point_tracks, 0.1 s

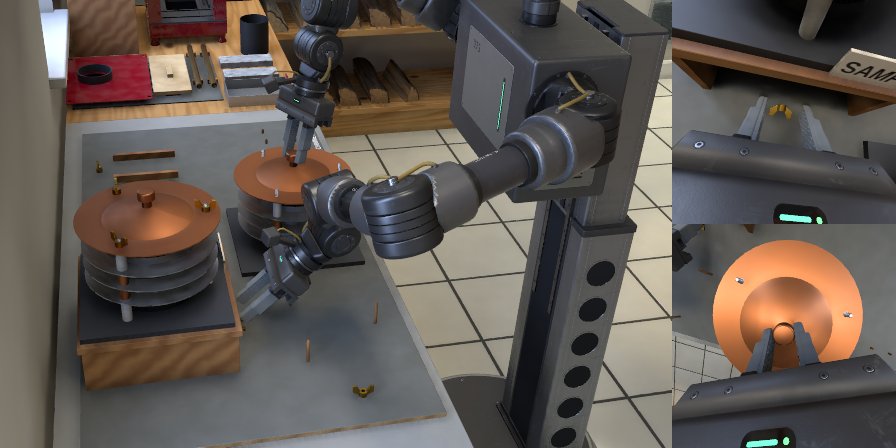R -80 -135 1759, -23 90 36, -67 -42 61, 27. L -156 141 1592, -74 64 22, -20 -52 83, 44. Base. Camera 1019, 3 -85 -53
0: (307.0, 92.7, 1.716)
1: (301.3, 157.2, 1.744)
2: (285.4, 148.1, 1.773)
10: (295.3, 260.9, 1.566)
11: (242.6, 293.7, 1.619)
12: (247.1, 315.6, 1.566)
base: (0.000, 0.000, 0.000)

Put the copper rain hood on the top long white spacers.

0: (307.2, 93.3, 1.717)
1: (304.0, 159.2, 1.741)
2: (283.1, 147.2, 1.779)
10: (295.6, 260.7, 1.566)
11: (242.9, 293.4, 1.618)
12: (247.3, 315.3, 1.565)
